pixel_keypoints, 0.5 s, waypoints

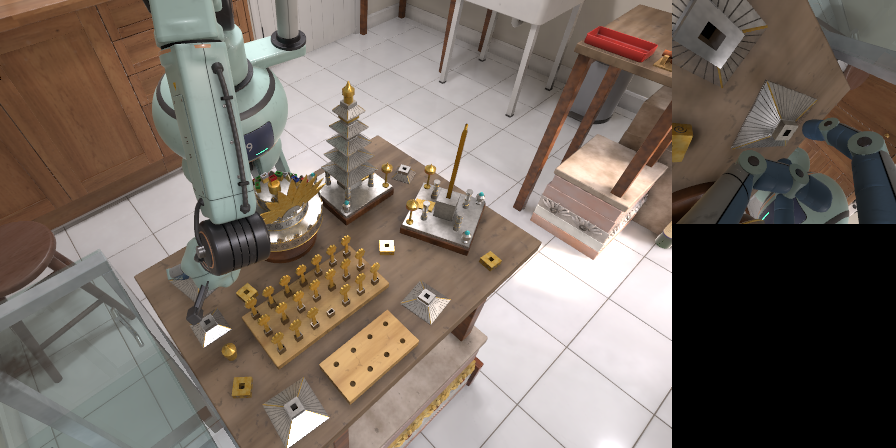R -243 85 747, -45 25 86, -65 -75 -11, 41, tips 0 29 102, 24 14 147, -25 15 146. Base. Camera 655, -3 -65 -76

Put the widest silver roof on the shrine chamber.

R381562526379593522358560523i500500500m500500500 B500500500
